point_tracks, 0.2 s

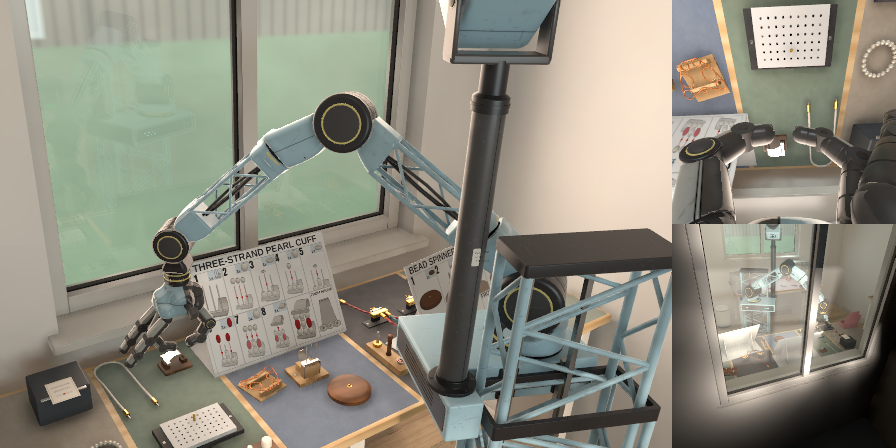R -365 289 1529, -4 92 39, -87 16 -47, 21, tips 0 -23 158, 30 125 157, 0 21 160, -30 124 157. Camera 1054, 4 -91 -40
0: (177.8, 301.2, 1.482)
1: (188.8, 343.4, 1.539)
2: (171.9, 347.7, 1.519)
3: (0.000, -0.023, 0.158)
4: (0.030, 0.125, 0.157)
5: (0.000, 0.021, 0.160)
6: (-0.030, 0.124, 0.157)

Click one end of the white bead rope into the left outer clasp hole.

0: (160.5, 317.1, 1.490)
1: (170.9, 357.9, 1.549)
2: (155.0, 363.7, 1.524)
